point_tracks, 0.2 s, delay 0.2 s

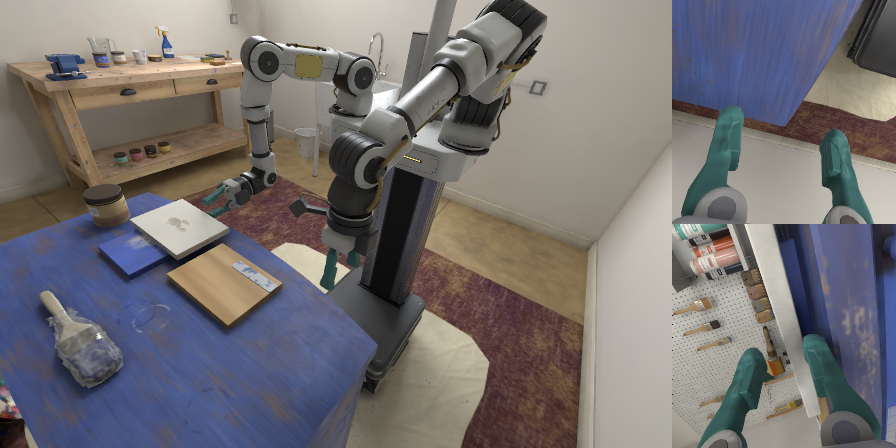R -333 -44 824, -59 55 -59, 1 74 67, 29. L 9 77 516, -11 84 54, 59 -38 72, 60. Camera 1357, 9 -81 -57
0: (244.6, 185.2, 0.895)
1: (207.5, 199.3, 0.808)
2: (212.7, 213.6, 0.841)
10: (350.3, 206.9, 0.452)
11: (353.3, 257.9, 0.545)
12: (325.7, 281.3, 0.487)

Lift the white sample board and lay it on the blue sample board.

0: (240.9, 180.6, 0.873)
1: (202.6, 196.5, 0.789)
2: (208.8, 210.7, 0.824)
10: (350.5, 206.8, 0.452)
11: (353.4, 257.9, 0.545)
12: (325.8, 281.2, 0.487)
